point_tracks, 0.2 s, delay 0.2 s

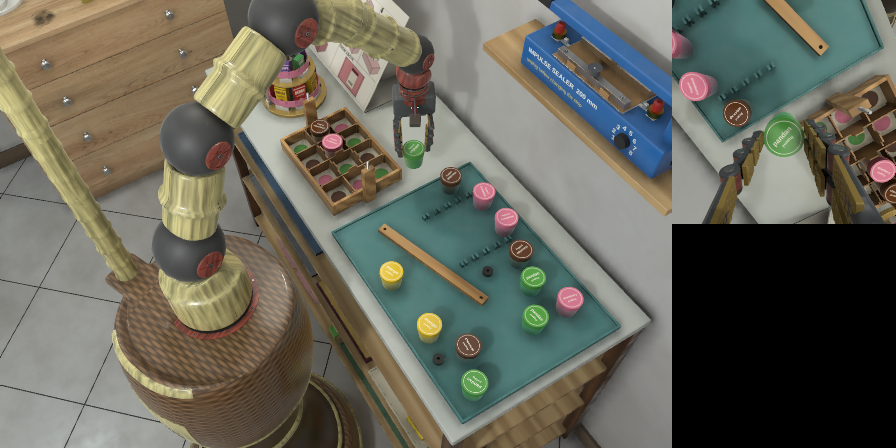R 186 -190 1586, 9 57 82, -100 6 7, 52. Base. Camera 2199, -8 -57 -82
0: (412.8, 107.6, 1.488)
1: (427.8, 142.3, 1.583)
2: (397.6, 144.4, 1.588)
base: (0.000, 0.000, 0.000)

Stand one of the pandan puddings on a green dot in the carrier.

0: (371.0, 91.5, 1.513)
1: (387.1, 126.5, 1.610)
2: (359.1, 128.5, 1.614)
